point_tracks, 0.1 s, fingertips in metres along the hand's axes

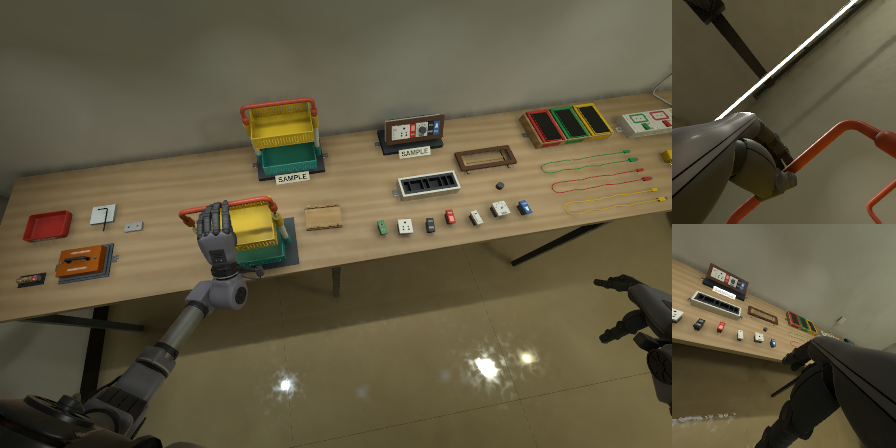R 565 180 591, 0 40 91, 34 -86 38, 96, tips 15 -12 123, 26 105 124, 5 106 125, -16 106 122, -40 102 103. L -279 -39 704, -16 -92 37, -11 39 92, 8, tips 15 -35 125, 21 -59 126, 5 -57 124, -11 -55 121, -29 -53 109. Base. Head 20 66. Camera 937, 0 -41 -91
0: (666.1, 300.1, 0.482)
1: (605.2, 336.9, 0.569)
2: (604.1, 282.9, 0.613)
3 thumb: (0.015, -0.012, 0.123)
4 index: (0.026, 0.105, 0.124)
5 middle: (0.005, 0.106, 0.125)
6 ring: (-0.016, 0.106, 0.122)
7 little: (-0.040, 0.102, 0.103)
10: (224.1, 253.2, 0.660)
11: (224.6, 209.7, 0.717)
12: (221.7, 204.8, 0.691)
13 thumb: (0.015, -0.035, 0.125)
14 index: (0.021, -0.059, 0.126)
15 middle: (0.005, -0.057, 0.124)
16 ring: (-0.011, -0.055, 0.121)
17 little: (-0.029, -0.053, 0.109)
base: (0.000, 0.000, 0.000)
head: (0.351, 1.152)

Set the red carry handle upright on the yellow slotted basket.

0: (666.1, 300.2, 0.482)
1: (605.2, 337.0, 0.569)
2: (604.1, 283.0, 0.613)
10: (225.5, 254.4, 0.668)
11: (225.4, 210.6, 0.721)
12: (223.4, 207.2, 0.703)
13 thumb: (0.017, -0.055, 0.117)
14 index: (0.020, -0.048, 0.122)
15 middle: (0.005, -0.048, 0.120)
16 ring: (-0.011, -0.053, 0.121)
17 little: (-0.030, -0.053, 0.109)
